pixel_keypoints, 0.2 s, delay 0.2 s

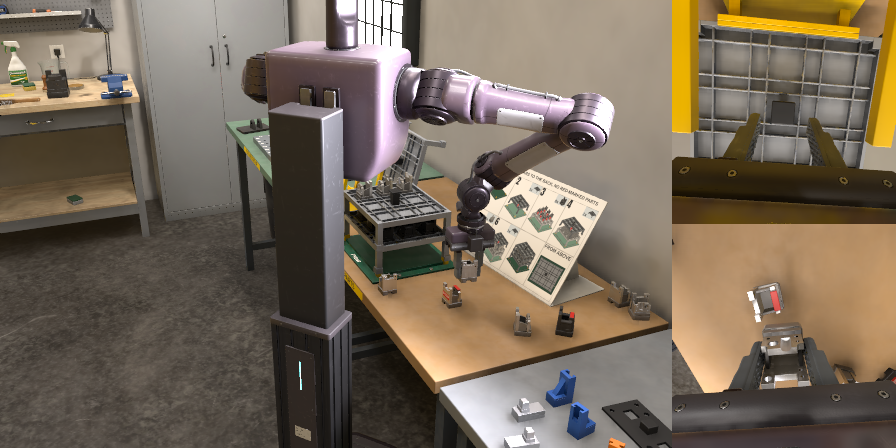R 329 120 1665, 1 91 41, 98 -9 17, 41. L 157 -235 2291, 83 31 47, -34 -38 86, 50. Base. Camera 906, -2 -91 -41

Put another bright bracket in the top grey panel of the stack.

R641473529631540525644535530 L516378500540393500548401500 B500500500
